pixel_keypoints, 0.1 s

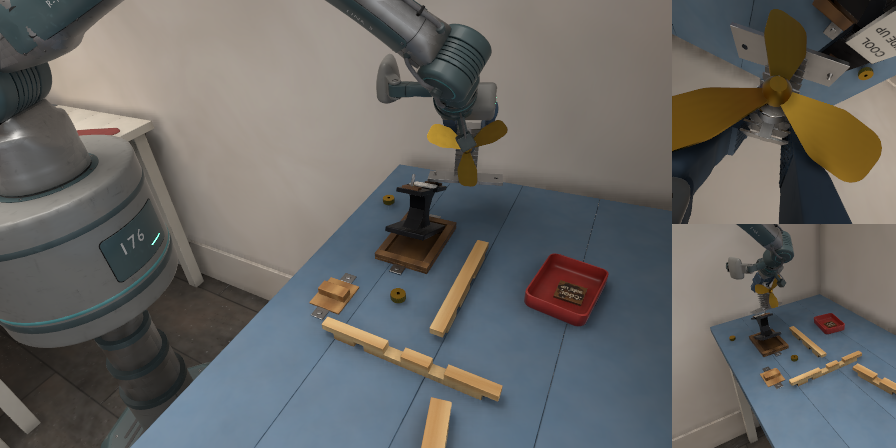R 228 -178 820, 29 14 95, -95 -8 30, 39. Base. Camera 1340, -12 -81 -58

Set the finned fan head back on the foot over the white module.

R616325493634358495605359493 B500500500
